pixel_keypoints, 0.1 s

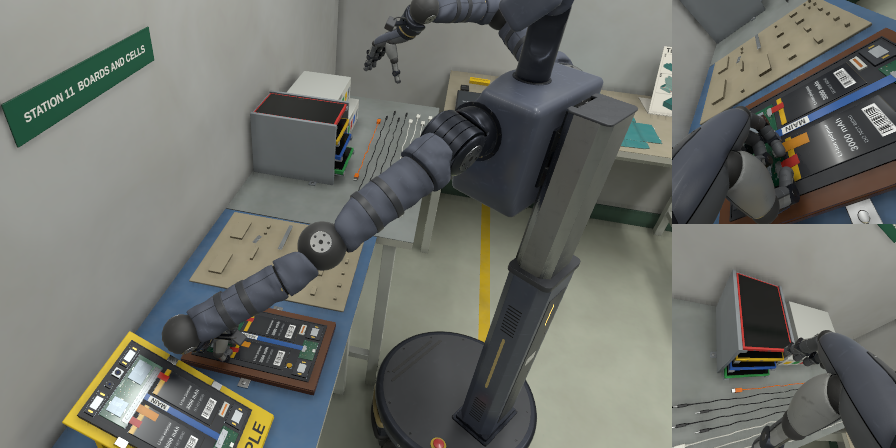R 131 -429 1437, -4 79 61, -67 -48 57, 96, tips 15 -12 123, 21 106 124, 4 106 125, -13 107 122, -28 104 102. L -238 285 1151, 11 75 65, -15 66 -74, 5, tips 18 -32 107, 18 -61 108, 6 -43 74, -10 -40 66, -21 -39 60. Base. Camera 957, 5 -79 -61

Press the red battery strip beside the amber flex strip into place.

R549209500 L382637502t500500500i500500500m500500499r500500500l500500500
